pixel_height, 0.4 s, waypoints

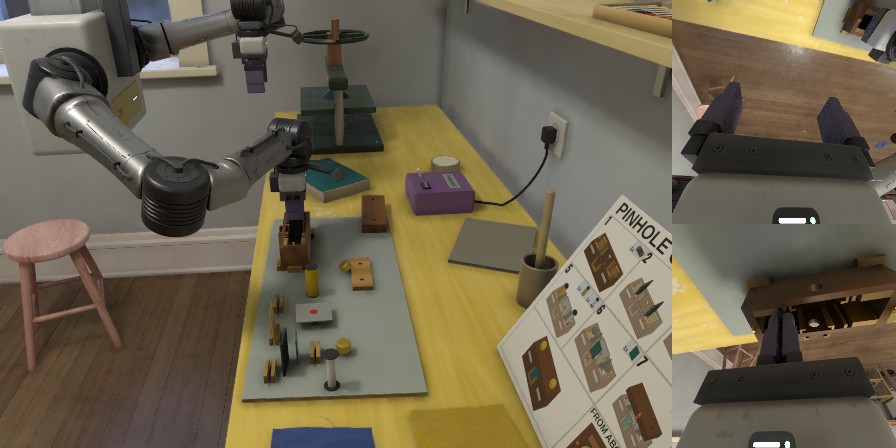R -104 526 1084, 0 100 0, 3 0 -100, 3. L -189 286 1284, 0 100 0, 6 0 -100, 94. Base. Camera 607, -1 46 89, 100 3 0

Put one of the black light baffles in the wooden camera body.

R294213079500500500521 L256081322 B500500500
